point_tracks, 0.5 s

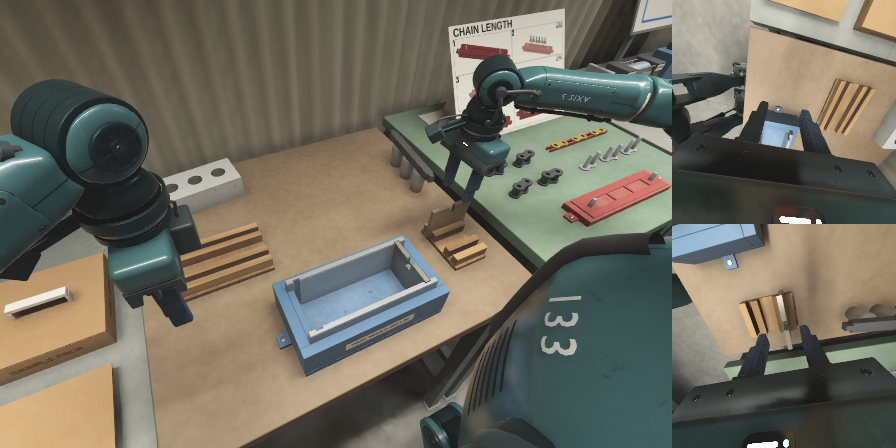R 239 -71 672, -2 70 72, -46 -64 61, 44. L -181 81 390, -3 69 72, -44 -66 61, 44. Base. Camera 572, 2 -69 -72
0: (476.9, 132.1, 0.586)
1: (468.9, 196.2, 0.653)
2: (446.7, 177.3, 0.692)
10: (134.0, 220.9, 0.303)
11: (171.6, 273.6, 0.410)
12: (180.3, 317.9, 0.370)
base: (0.000, 0.000, 0.000)

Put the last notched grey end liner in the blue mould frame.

0: (477.6, 131.6, 0.588)
1: (469.1, 195.5, 0.655)
2: (447.8, 176.2, 0.694)
10: (133.8, 221.3, 0.303)
11: (171.4, 274.0, 0.410)
12: (180.2, 318.3, 0.370)
